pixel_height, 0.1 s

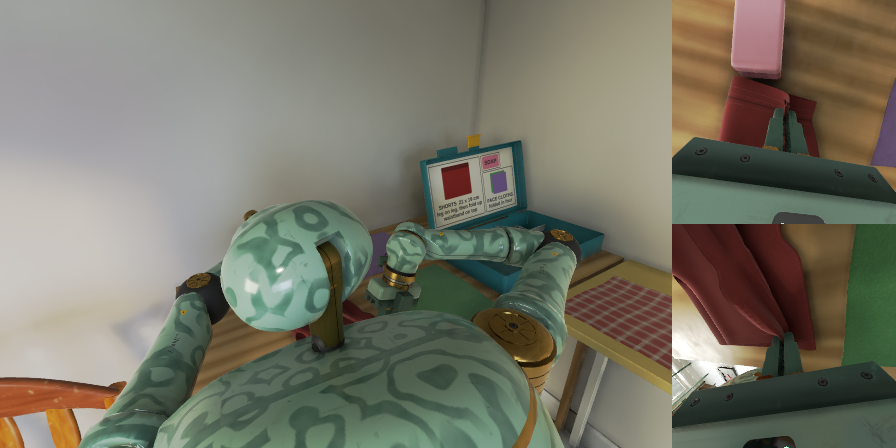R 61 514 568, -30 94 -15, 84 34 43, 4. L -133 510 773, -28 89 37, 87 8 48, 5. Base. Camera 544, -3 40 92, 100 8 0

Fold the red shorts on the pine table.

R377326044500500500501 L300281040500500500495 B500500500
